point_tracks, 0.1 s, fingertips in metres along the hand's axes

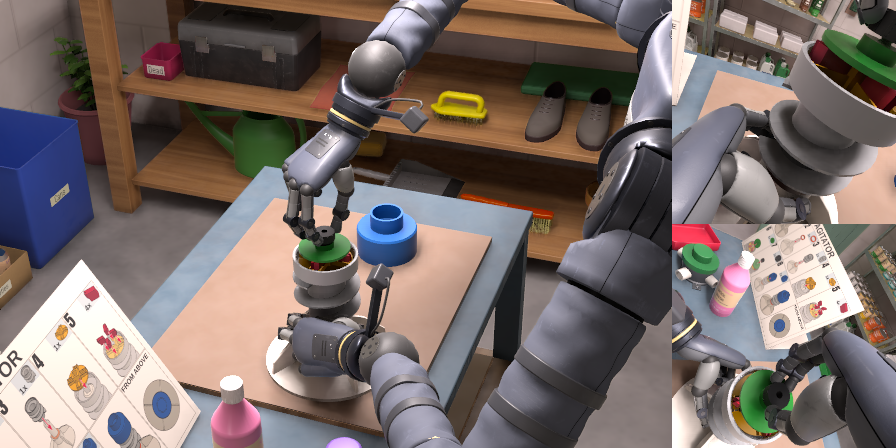R -17 8 1477, 4 84 54, -81 34 -47, 20, tips 15 27 124, 24 62 125, 6 62 125, -10 43 56, -22 42 51. L -10 144 1558, 14 -2 99, 99 5 -14, 59, tips 16 -11 124, 24 -85 125, 7 -85 125, -10 -42 56, -22 -42 51. Base. Camera 1040, -4 -84 -54
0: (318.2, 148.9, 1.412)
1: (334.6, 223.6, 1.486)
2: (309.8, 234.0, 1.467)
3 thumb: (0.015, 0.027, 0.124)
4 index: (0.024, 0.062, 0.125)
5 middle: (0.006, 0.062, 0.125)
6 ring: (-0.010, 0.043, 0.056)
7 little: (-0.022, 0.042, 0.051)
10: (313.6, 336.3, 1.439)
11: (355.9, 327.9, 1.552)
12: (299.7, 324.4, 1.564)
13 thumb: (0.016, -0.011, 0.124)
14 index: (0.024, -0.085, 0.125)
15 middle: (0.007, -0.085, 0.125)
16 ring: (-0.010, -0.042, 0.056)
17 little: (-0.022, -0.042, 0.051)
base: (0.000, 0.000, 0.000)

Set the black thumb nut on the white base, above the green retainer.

0: (318.4, 149.3, 1.413)
1: (331.4, 227.4, 1.480)
2: (313.0, 230.9, 1.474)
3 thumb: (0.016, 0.035, 0.122)
4 index: (0.023, 0.058, 0.124)
5 middle: (0.006, 0.057, 0.123)
6 ring: (-0.010, 0.044, 0.055)
7 little: (-0.022, 0.042, 0.050)
10: (313.5, 336.7, 1.440)
11: (350.6, 328.0, 1.554)
12: (304.8, 325.2, 1.563)
13 thumb: (0.017, -0.042, 0.117)
14 index: (0.023, -0.067, 0.124)
15 middle: (0.005, -0.068, 0.121)
16 ring: (-0.010, -0.042, 0.057)
